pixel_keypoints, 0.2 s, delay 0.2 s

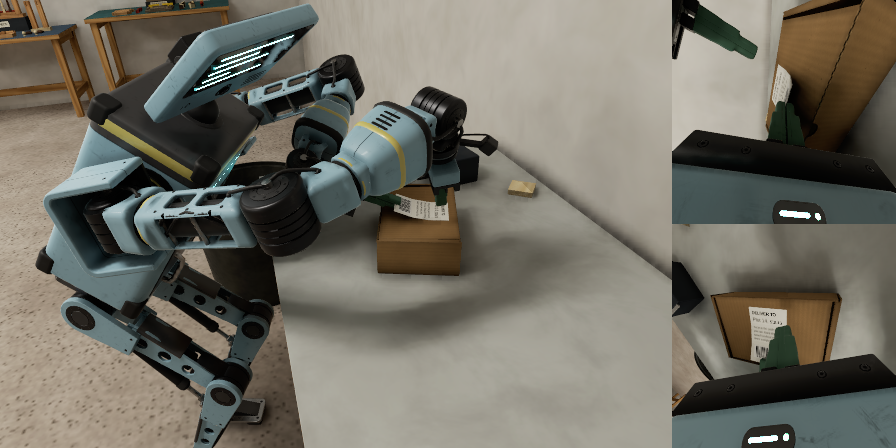R 204 -50 950, 19 63 76, 9 75 -65, 0. L 124 -47 1031, 95 32 3, -28 79 55, 0. Base. Camera 1396, -7 -86 -51

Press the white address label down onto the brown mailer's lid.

R602395544602448545603462544 L503441502 B500500500
